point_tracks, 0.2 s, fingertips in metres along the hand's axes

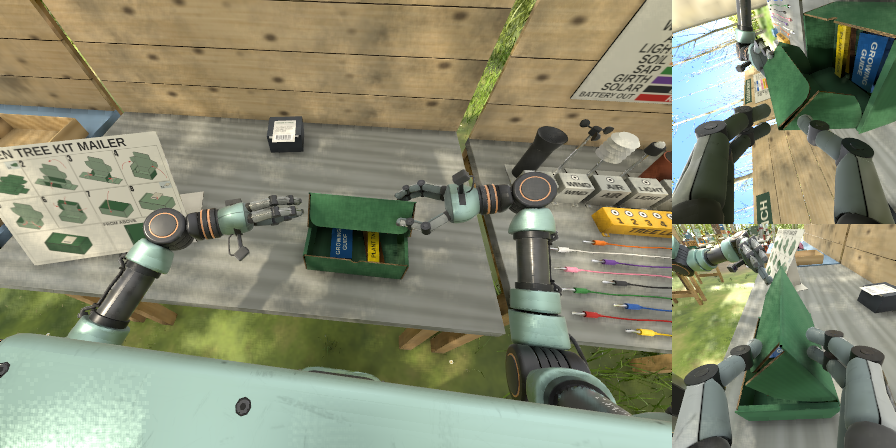R 148 -32 585, -93 10 35, 12 -82 56, 49, tips 0 -33 145, 12 32 146, -12 34 147. L -89 -28 562, 95 -17 26, -21 25 94, 29, tips 0 24 145, 12 -23 146, -12 -23 147. Base. Head 7 56. Camera 660, 0 -56 -83
0: (462.1, 201.4, 0.544)
1: (402.7, 221.3, 0.566)
2: (401.9, 196.7, 0.604)
3 thumb: (0.000, -0.033, 0.145)
4 index: (0.012, 0.032, 0.146)
5 middle: (-0.012, 0.034, 0.147)
10: (233.5, 219.1, 0.531)
11: (292.2, 213.1, 0.586)
12: (293.7, 206.1, 0.539)
13 thumb: (0.000, 0.024, 0.145)
14 index: (0.012, -0.023, 0.146)
15 middle: (-0.012, -0.023, 0.147)
base: (0.000, 0.000, 0.000)
head: (0.120, 0.980)

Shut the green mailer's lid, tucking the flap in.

0: (460.1, 219.2, 0.545)
1: (400.3, 235.4, 0.578)
2: (400.9, 208.4, 0.603)
3 thumb: (0.000, -0.031, 0.145)
5 middle: (-0.012, 0.033, 0.147)
10: (231.5, 189.1, 0.518)
11: (289.1, 199.2, 0.586)
12: (294.9, 191.4, 0.543)
13 thumb: (0.000, 0.023, 0.145)
14 index: (0.012, -0.022, 0.146)
15 middle: (-0.012, -0.022, 0.147)
head: (0.118, 0.980)
